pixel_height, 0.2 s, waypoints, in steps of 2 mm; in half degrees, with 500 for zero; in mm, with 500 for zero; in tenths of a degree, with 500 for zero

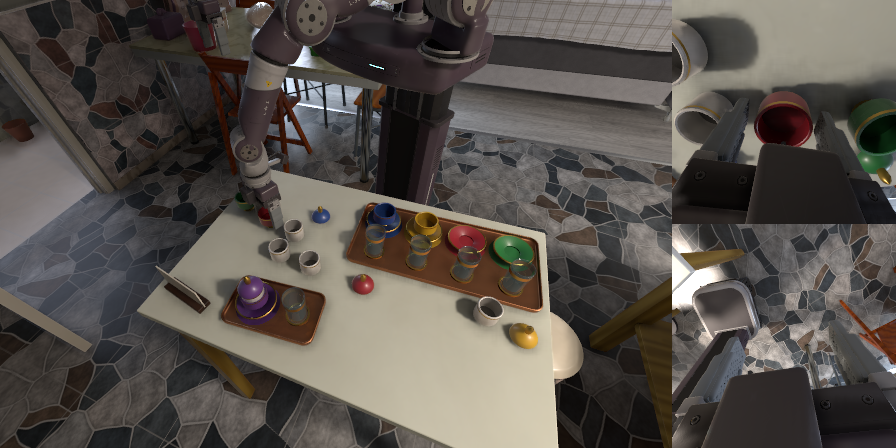R -383 334 1054, 0 100 0, -69 0 72, 94. L -202 597 576, 1 100 1, -68 1 73, 74. Base. Camera 1433, -3 74 67, 100 4 0

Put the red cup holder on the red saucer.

R215045549 L268214418500500500473 B500500500
